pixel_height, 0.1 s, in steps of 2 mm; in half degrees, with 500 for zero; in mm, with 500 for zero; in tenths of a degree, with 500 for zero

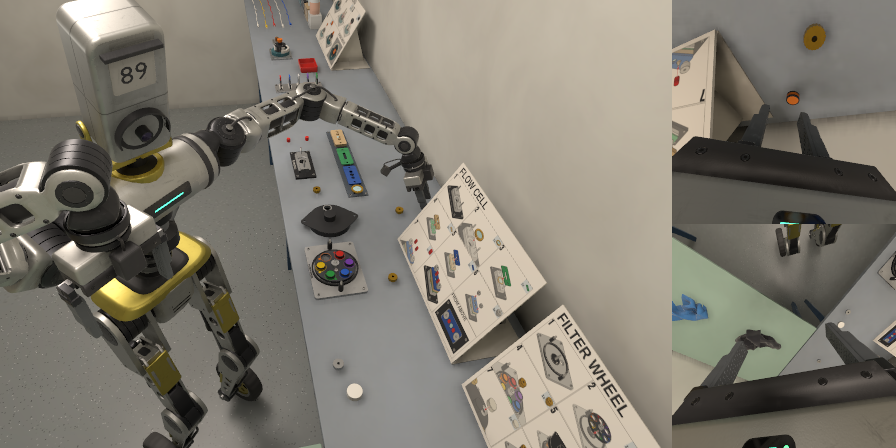R -265 520 402, 0 100 0, 55 0 84, 110. L 296 898 1078, 38 92 -13, 32 0 95, 40. Base. Camera 1833, 2 68 73, 100 -3 0

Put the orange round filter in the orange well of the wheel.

R130296656 L434201463500500500500
